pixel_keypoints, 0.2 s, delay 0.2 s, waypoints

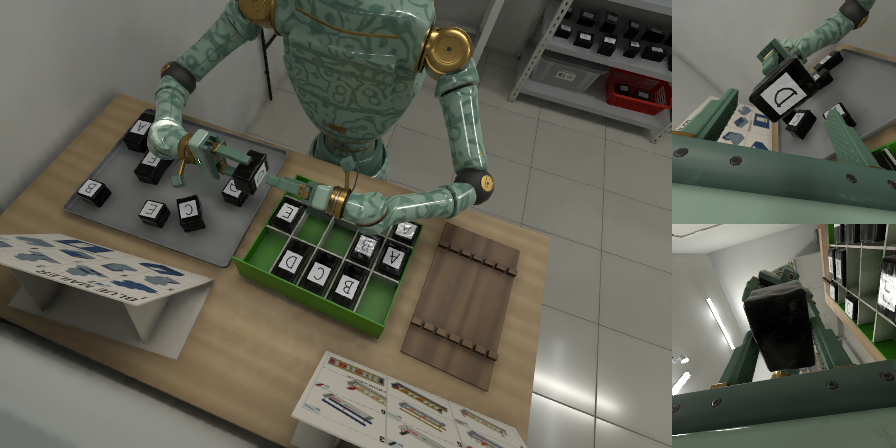R -197 -122 841, 92 35 -16, -3 48 87, 56. L -120 -93 826, -93 -34 16, 19 -8 98, 96. Base. Camera 880, 4 -49 -87

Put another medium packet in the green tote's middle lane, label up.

R364391500408402503414431496 L494462499455414481431458521 B500500500
